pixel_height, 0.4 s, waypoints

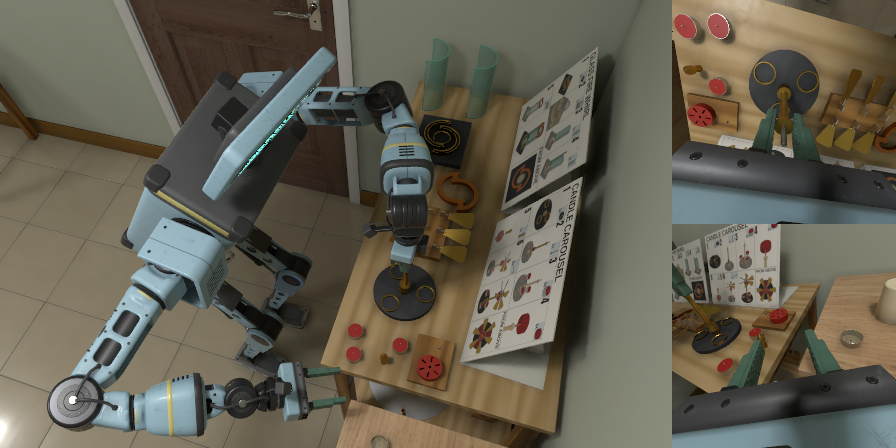R -83 1198 384, 94 27 19, 19 0 -98, 54. L 83 1153 657, 0 100 0, 32 0 95, 21. Base. Camera 1311, -6 83 56, 100 7 0

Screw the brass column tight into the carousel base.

R336385112 L405262158500612500493
